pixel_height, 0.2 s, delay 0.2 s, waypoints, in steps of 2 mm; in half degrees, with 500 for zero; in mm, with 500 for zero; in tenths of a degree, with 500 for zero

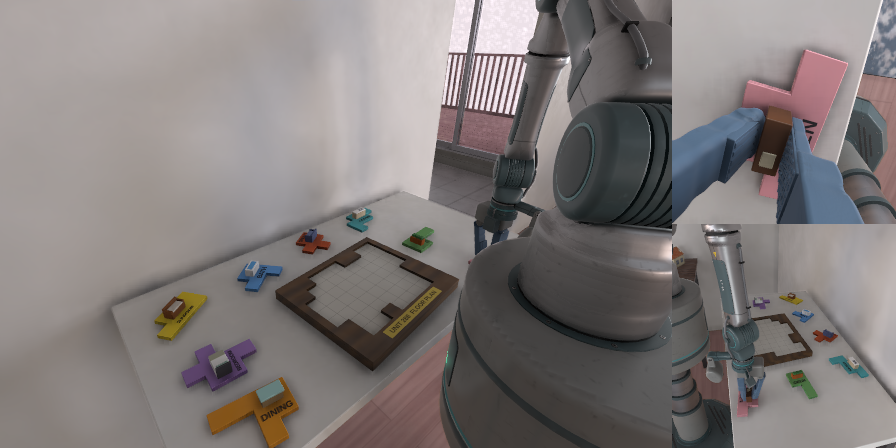R 414 524 762, -1 100 0, 53 0 -85, 17. Base. Camera 1331, 0 48 88, 100 0 0

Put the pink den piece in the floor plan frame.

R490254409500499499483 B500499500
